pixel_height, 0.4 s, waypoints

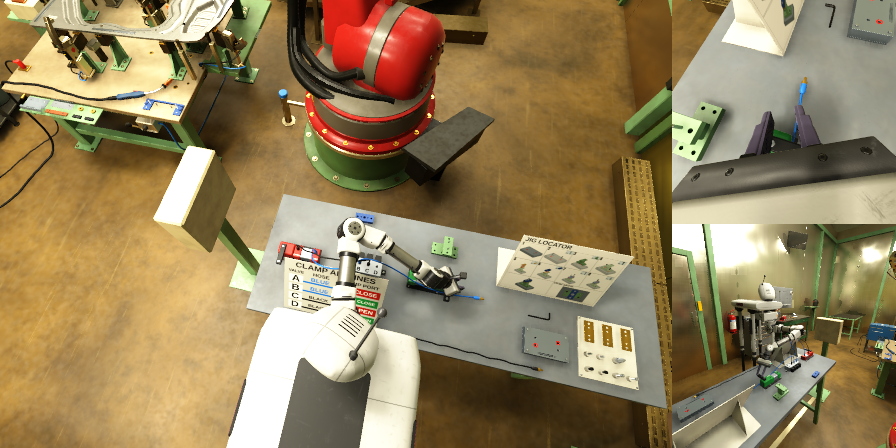R 501 1495 363, 69 72 6, 23 -14 -96, 30. Base. Camera 1615, -2 92 40, 100 2 0

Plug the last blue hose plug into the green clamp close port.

R476295055515549508500
